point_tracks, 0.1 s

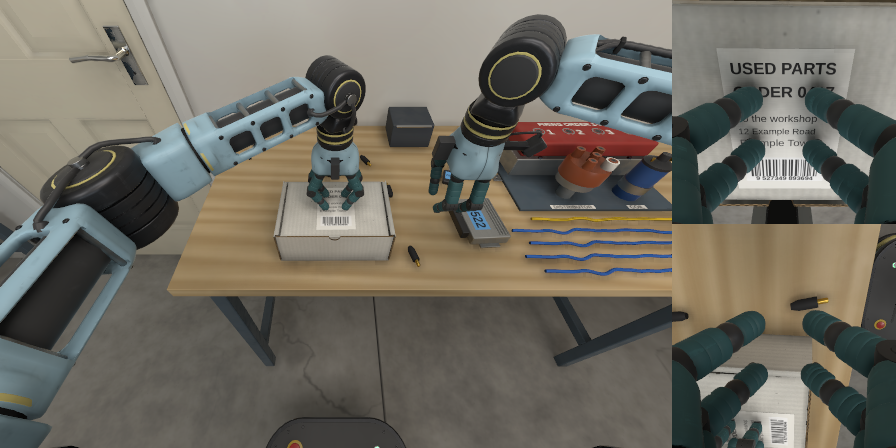R 189 -46 467, -1 55 84, 0 84 -55, 21, tips 19 -18 131, 19 19 131, -19 19 131, -19 -19 131. L -1 -53 559, 0 64 77, 100 0 0, 24, tips 18 20 131, 19 -20 131, -19 -20 131, -19 20 131. Base. Head 0 50. Camera 495, 0 -64 -77
0: (477.3, 139.6, 0.367)
1: (443.5, 187.0, 0.478)
2: (448.9, 205.9, 0.456)
3: (0.019, -0.018, 0.131)
4: (0.019, 0.019, 0.131)
5: (-0.019, 0.019, 0.131)
6: (-0.019, -0.019, 0.131)
10: (334.1, 147.0, 0.467)
11: (345.1, 197.1, 0.559)
12: (323.7, 197.2, 0.559)
13: (0.018, 0.020, 0.131)
14: (0.019, -0.020, 0.131)
15: (-0.019, -0.020, 0.131)
16: (-0.019, 0.020, 0.131)
base: (0.000, 0.000, 0.000)
head: (0.000, 0.872)

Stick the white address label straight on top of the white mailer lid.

0: (489.1, 131.5, 0.370)
1: (454.1, 182.9, 0.480)
2: (460.4, 200.8, 0.456)
6: (-0.019, -0.018, 0.131)
10: (334.2, 146.8, 0.454)
11: (345.8, 198.4, 0.546)
12: (323.2, 198.5, 0.546)
13: (0.018, 0.020, 0.132)
15: (-0.019, -0.021, 0.131)
